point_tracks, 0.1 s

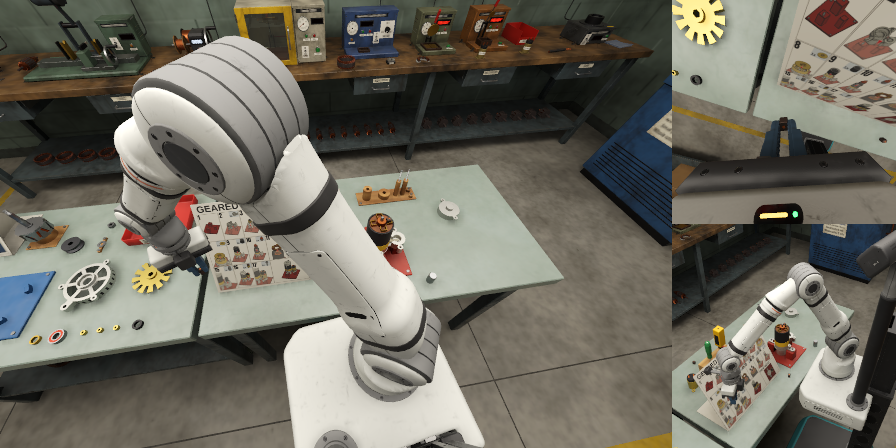R -345 114 628, 0 60 80, 84 -43 33, 11. Base. Head -15 53. Camera 782, 0 -60 -80
0: (174.6, 242.2, 0.533)
1: (192.6, 270.9, 0.623)
2: (204.9, 264.9, 0.634)
base: (0.000, 0.000, 0.000)
head: (-0.261, 0.926)

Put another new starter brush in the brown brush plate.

0: (189.1, 216.0, 0.527)
1: (207.3, 247.7, 0.619)
2: (215.3, 244.2, 0.625)
head: (-0.259, 0.925)
